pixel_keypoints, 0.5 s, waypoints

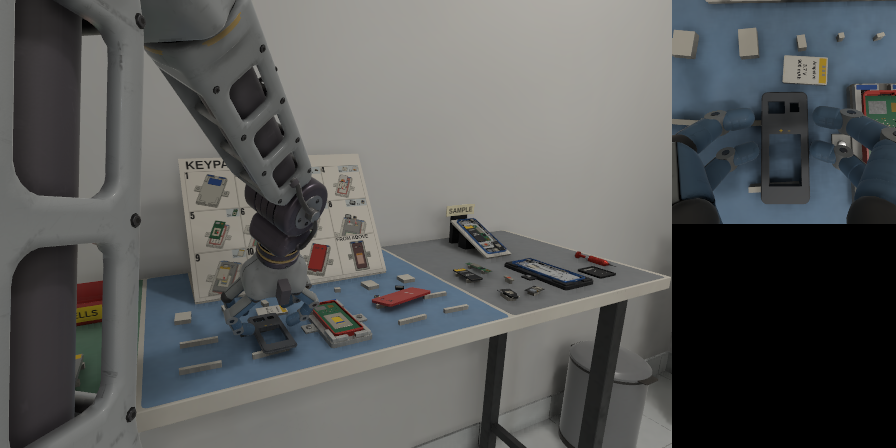R -112 153 646, -20 75 63, 91 -10 41, 50, tips 18 -33 132, 18 33 132, -18 33 132, -18 -33 132. Base. Camera 323, 0 -97 -23

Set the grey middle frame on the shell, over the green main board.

R439570502412649505448638499t500505499i500495499m500495499r500505499 B500500500
